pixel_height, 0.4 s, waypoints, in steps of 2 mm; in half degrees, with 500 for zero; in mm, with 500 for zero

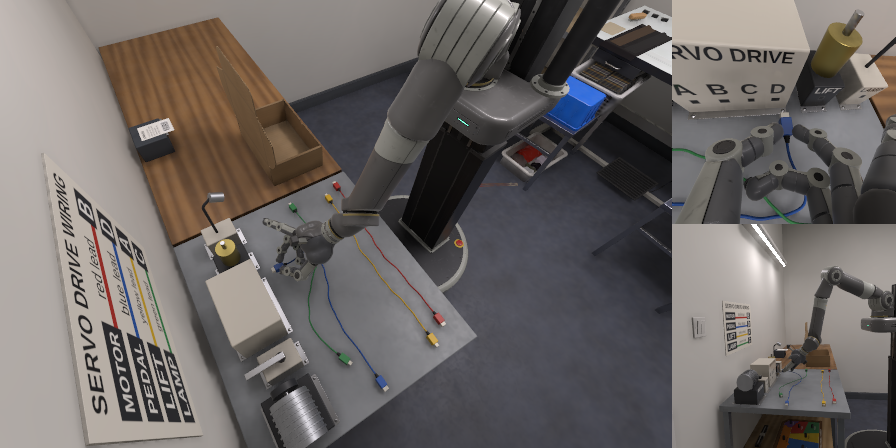R -131 795 374, -70 69 -16, -35 -15 92, 11, tips 0 -13 174, 30 126 155, 0 21 178, -30 -25 119. Camera 1669, 1 84 54, 100 -1 0

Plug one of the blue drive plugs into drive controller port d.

R276273428501494500489t500515493m500479492r500500500
